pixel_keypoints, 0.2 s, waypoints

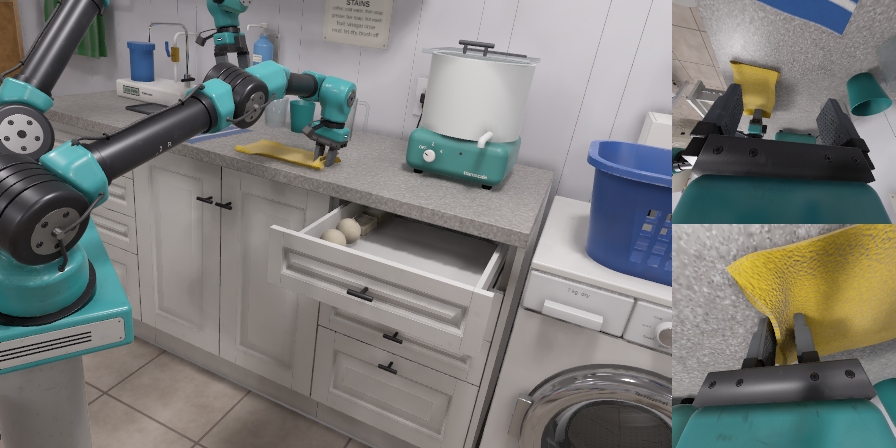R -34 -183 1444, -22 87 43, -87 -38 33, 25. L -313 -478 1563, 11 95 28, 45 -30 84, 92. Camera 1325, 10 -92 -39

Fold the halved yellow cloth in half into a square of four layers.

R493341503489405504481400500 L392206500409267500387269500
